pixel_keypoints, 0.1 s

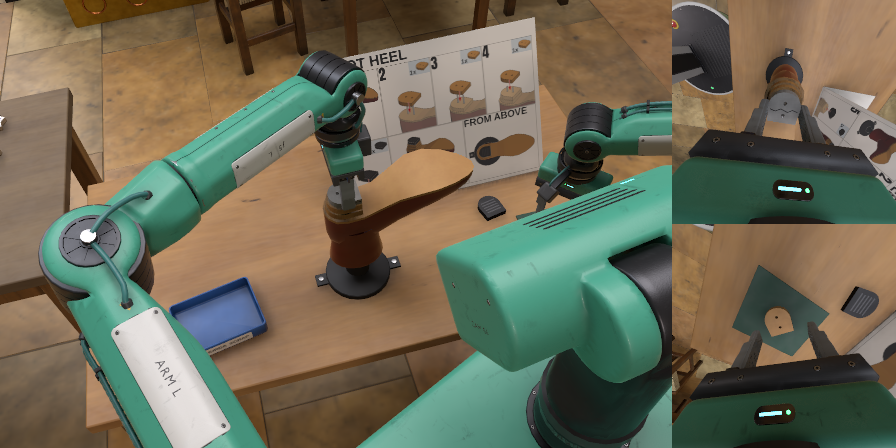R 409 -15 1145, 7 61 79, -81 -42 40, 68. L 12 -54 989, 8 62 78, -23 -75 62, 45. Camera 989, -7 -61 -79

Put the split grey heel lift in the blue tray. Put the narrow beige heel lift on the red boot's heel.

R742425501751503504703480498 L501364500503429497511466503
